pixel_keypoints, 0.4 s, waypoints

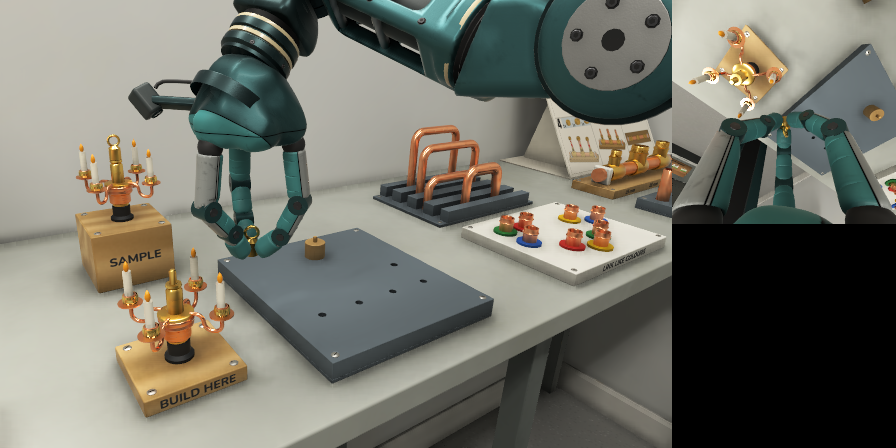R -79 15 472, -4 93 37, 64 -26 73, 7, tips 0 -11 151, 11 6 152, -11 6 152. Camera 286, 4 -93 -36

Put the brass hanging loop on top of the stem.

R351298414353521422367509419t500510494i485491491m514492491
